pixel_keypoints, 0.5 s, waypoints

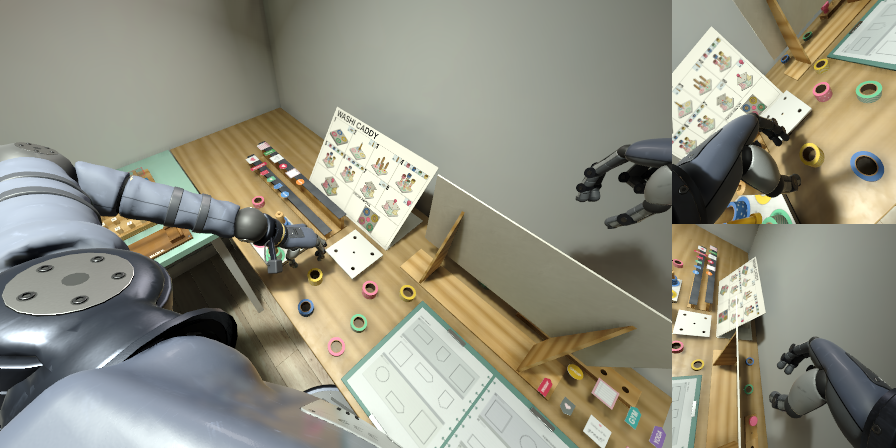R 388 -25 381, 1 61 79, -8 -79 61, 35, tips 15 22 124, 24 72 125, 7 71 125, -10 40 66, -22 39 60. L -80 97 719, 0 61 79, -90 34 -26, 53, tips 15 -13 125, 24 -81 126, 6 -81 125, -10 -40 66, -21 -39 60. Base. Head 30 52. Camera 727, 0 -61 -79

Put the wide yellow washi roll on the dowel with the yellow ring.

R849364498777493503752455495t500500500i500500500r500500500l500501500 L471518497461564497488548498t500500500i500500500m500500500r500500500l500500500 B500500500 E499500
